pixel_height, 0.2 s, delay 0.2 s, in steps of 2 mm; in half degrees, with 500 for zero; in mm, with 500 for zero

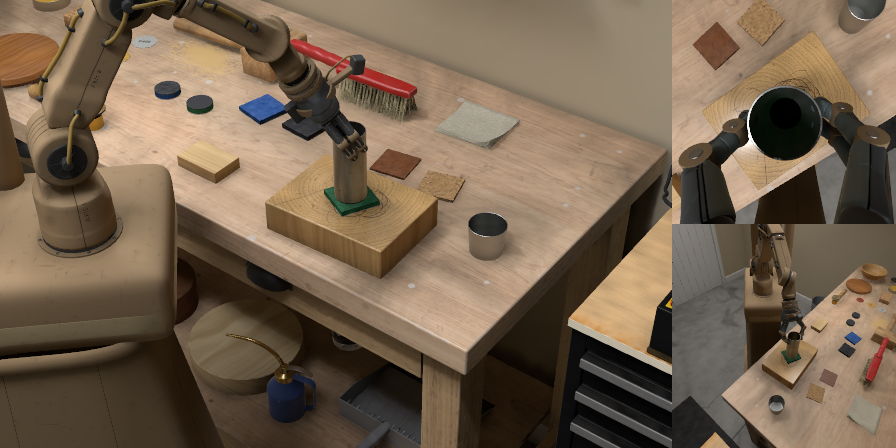R -7 938 1392, 47 86 18, 36 -1 -93, 43, tips 0 -29 122, 10 28 123, -10 30 123. Camera 1986, -2 62 78, 100 3 0

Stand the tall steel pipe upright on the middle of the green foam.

R348138524500500500513t500493500i500508500m500507500
